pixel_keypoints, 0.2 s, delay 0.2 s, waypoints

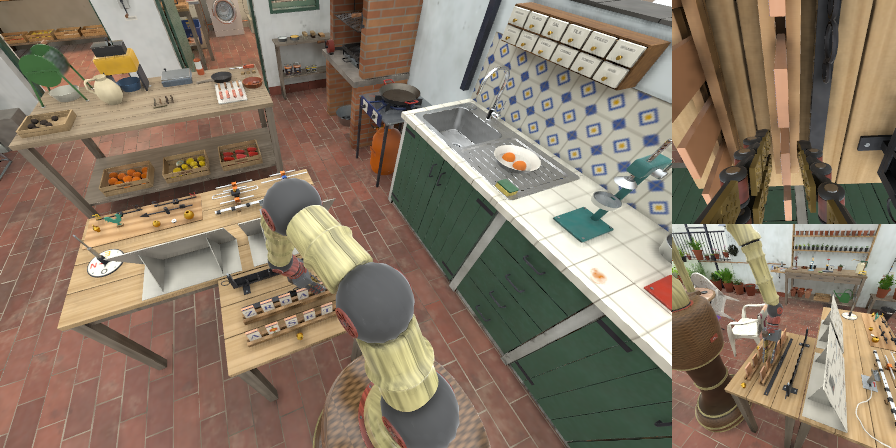R -74 250 1104, 39 48 79, -35 -71 61, 26. Base. Camera 1103, 0 -64 -77

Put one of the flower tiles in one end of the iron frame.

R467576500482593507480587493 B500500500
